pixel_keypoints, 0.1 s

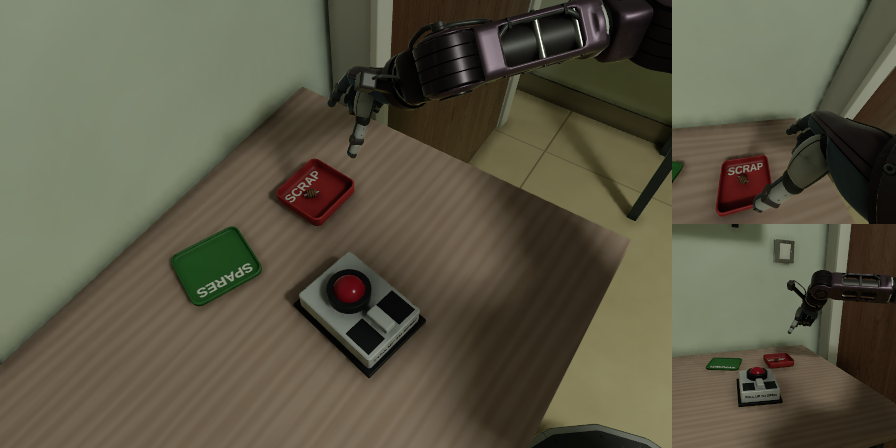R 9 -135 743, -41 62 67, -27 -78 56, 60, tips 13 -10 103, 13 88 104, 5 36 63, -9 34 56, -18 33 50. Base. Camera 664, -4 -57 -82

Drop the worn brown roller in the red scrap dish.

R547239499515381497498319501t500499500i500501500m500500499r500500500l500500499 B500500500
